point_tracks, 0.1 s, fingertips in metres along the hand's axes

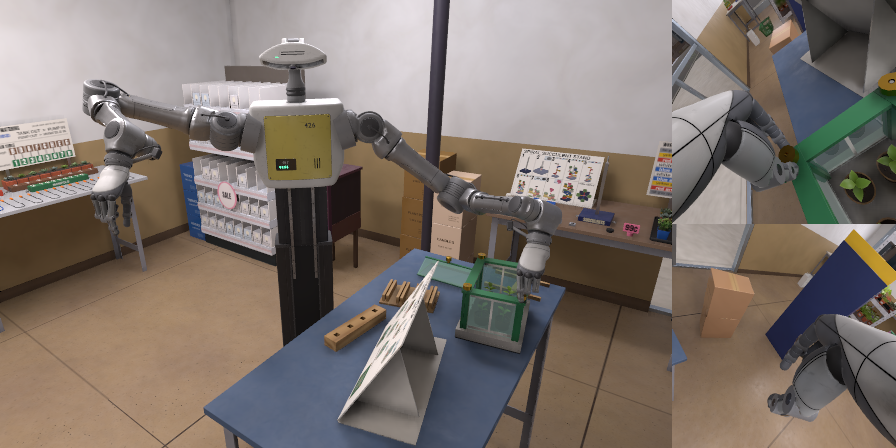R -538 4 1131, 2 93 37, -12 37 -92, 21, tips 14 24 134, 17 77 136, 7 47 80, -11 43 71. L 527 200 1273, 3 92 38, 49 -35 80, 8, tips 16 -33 134, 17 -68 135, 7 -47 71, -10 -45 62. Base. Camera 851, -2 -93 -37
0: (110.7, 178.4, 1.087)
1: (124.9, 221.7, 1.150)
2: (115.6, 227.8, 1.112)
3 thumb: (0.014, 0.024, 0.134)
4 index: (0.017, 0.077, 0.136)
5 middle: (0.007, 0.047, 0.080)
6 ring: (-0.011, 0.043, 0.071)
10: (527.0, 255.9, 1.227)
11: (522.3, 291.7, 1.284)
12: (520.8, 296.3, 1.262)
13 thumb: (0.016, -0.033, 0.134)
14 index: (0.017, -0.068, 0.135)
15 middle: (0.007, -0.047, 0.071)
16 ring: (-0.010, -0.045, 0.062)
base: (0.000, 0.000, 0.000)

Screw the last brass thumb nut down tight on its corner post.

0: (110.7, 178.4, 1.087)
1: (125.0, 221.6, 1.150)
2: (115.7, 227.7, 1.112)
4 index: (0.016, 0.077, 0.135)
10: (527.4, 255.7, 1.228)
11: (523.8, 292.7, 1.278)
12: (519.8, 295.1, 1.267)
13 thumb: (0.018, -0.053, 0.127)
14 index: (0.020, -0.049, 0.128)
15 middle: (0.007, -0.048, 0.068)
16 ring: (-0.011, -0.046, 0.060)
